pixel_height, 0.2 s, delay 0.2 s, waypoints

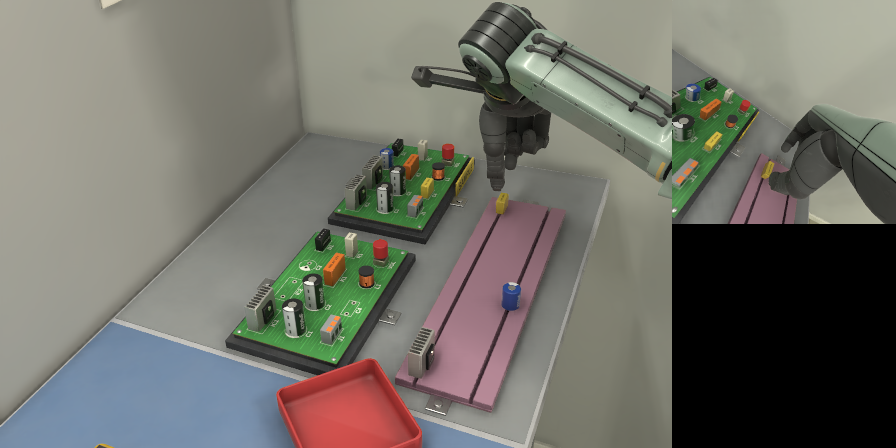R 204 522 890, 0 100 0, 48 0 88, 23, tips 19 27 149, 20 86 150, 8 52 90, -14 48 80. Base. Camera 603, -4 56 83, 100 7 0

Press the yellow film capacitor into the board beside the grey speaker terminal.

R503186050500500500499t500499500i500500500m500500499r500500499 B500500500
